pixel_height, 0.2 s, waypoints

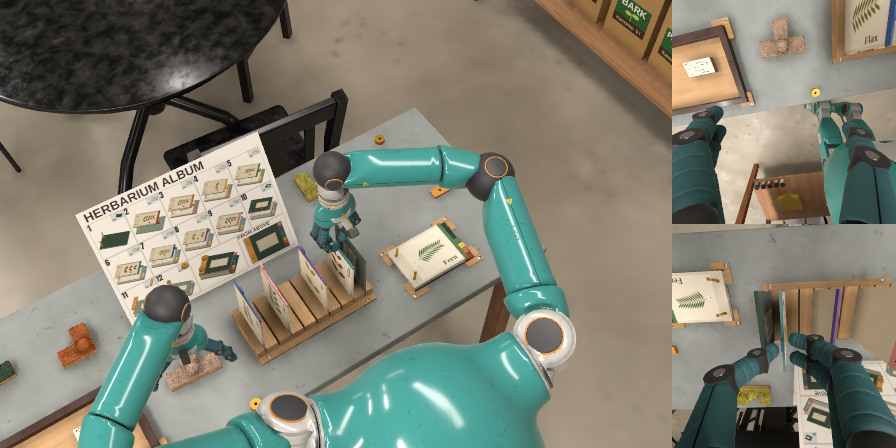R -40 1429 916, 1 100 -1, -84 1 -54, 10, tips 0 -14 145, 12 13 146, -12 14 147. L -305 1377 607, -1 100 -1, 95 1 32, 126, tips 0 75 145, 12 -74 147, -12 -74 147. Base. Camera 1620, -2 83 56, 100 3 0

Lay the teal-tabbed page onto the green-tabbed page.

R337242173501500499499t500500500i500500500m500500500 L191367243 B500500500
